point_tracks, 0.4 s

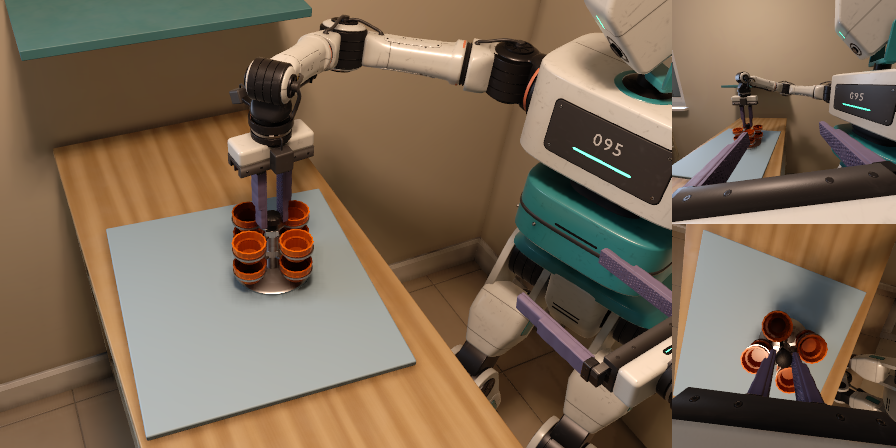R -109 -13 1171, -5 75 66, 85 -31 42, 28. L 297 75 880, -49 -54 68, 87 -39 31, 128. Camera 901, 5 -75 -66
0: (270.5, 157.7, 1.092)
1: (258.2, 219.5, 1.161)
2: (283.6, 210.8, 1.181)
10: (642.4, 343.5, 0.798)
11: (610.6, 257.8, 0.903)
12: (522.3, 306.4, 0.857)

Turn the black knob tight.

0: (270.4, 157.2, 1.091)
1: (254.1, 220.3, 1.157)
2: (287.5, 209.1, 1.183)
10: (642.4, 343.6, 0.798)
11: (610.5, 257.8, 0.903)
12: (522.3, 306.5, 0.857)
